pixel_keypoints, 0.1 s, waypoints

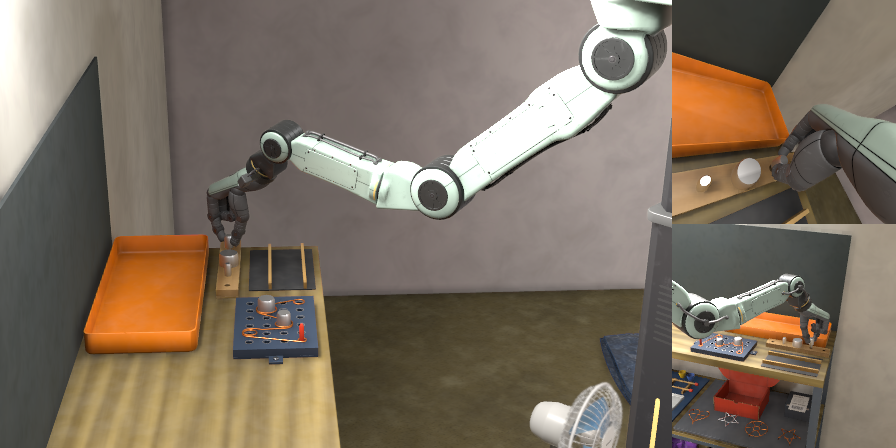R -221 24 2248, -4 92 39, -79 -27 55, 4, tips 20 40 149, 21 73 150, 8 52 82, -13 49 74. Base. Camera 915, 0 -93 -37

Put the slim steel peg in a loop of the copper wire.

R395423467398509469392506467t501510497i502491497m500500494r500501495 B500500500
